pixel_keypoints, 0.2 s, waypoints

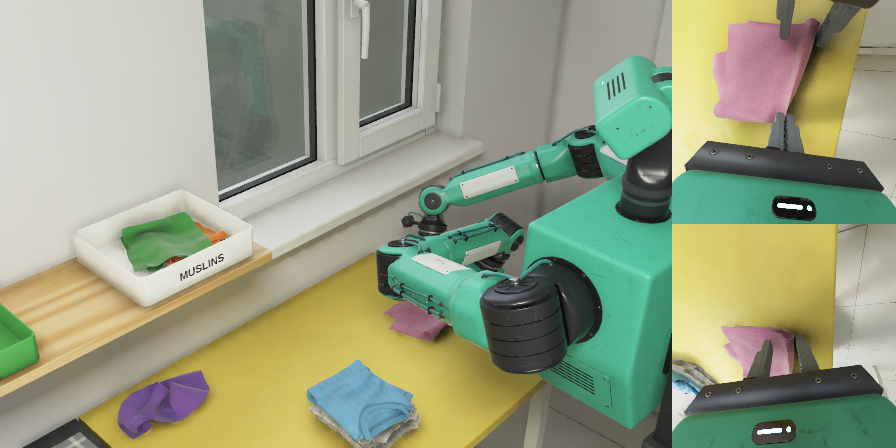R 213 149 1980, -10 99 13, 70 -2 71, 34. L 286 193 1903, -38 83 40, 70 -2 71, 3. Base. Camera 1907, 0 -87 -49

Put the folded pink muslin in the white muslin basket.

R594518500 L647561500627623501619625499 B500500500
